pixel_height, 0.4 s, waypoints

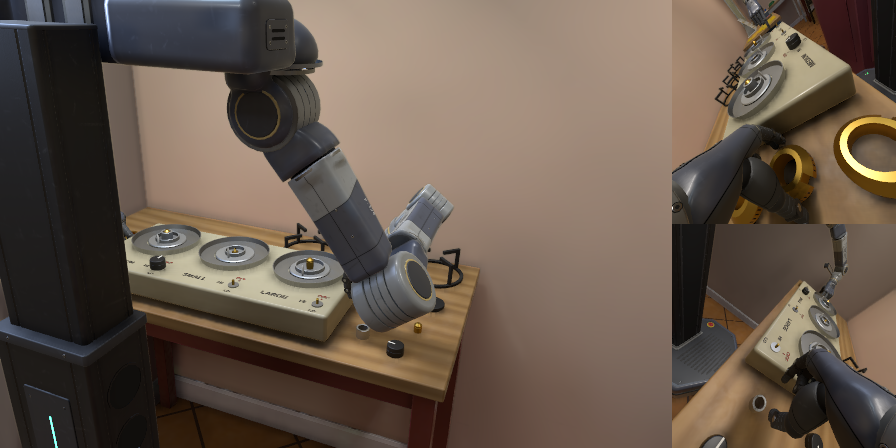R 76 539 952, 0 100 0, -93 0 36, 25, tips 15 19 124, 15 75 126, 6 44 74, -10 40 66, -21 39 60. L -591 611 1291, 0 100 0, -98 0 19, 93, tips 15 7 124, 24 -101 125, 6 -101 126, -10 -40 66, -21 -39 59. Base. Camera 637, 1 37 93, 100 -3 0

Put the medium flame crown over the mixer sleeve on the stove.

R363294098500500500501t499500500i500500500m500500500r500500500l500500500 L109250020501500500500t500500500i500500500m500500500r500500500l500500499 B501500500
